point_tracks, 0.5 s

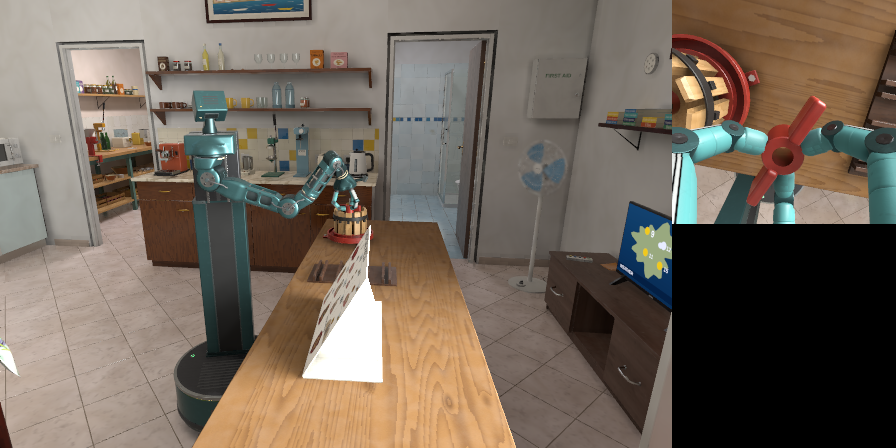R 58 -63 1811, 18 94 29, -42 34 -84, 28, tips 0 -24 136, 19 11 136, -18 10 137. Base. Camera 635, 0 -96 -28
0: (343.5, 181.7, 1.776)
1: (350.4, 206.8, 1.831)
2: (346.1, 210.2, 1.791)
3: (0.000, -0.024, 0.136)
4: (0.019, 0.011, 0.136)
5: (-0.018, 0.010, 0.137)
base: (0.000, 0.000, 0.000)

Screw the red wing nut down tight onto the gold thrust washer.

0: (345.2, 170.7, 1.898)
1: (350.0, 194.4, 1.955)
2: (349.5, 196.6, 1.924)
3: (0.000, -0.006, 0.124)
4: (-0.006, -0.004, 0.115)
5: (0.008, -0.004, 0.111)
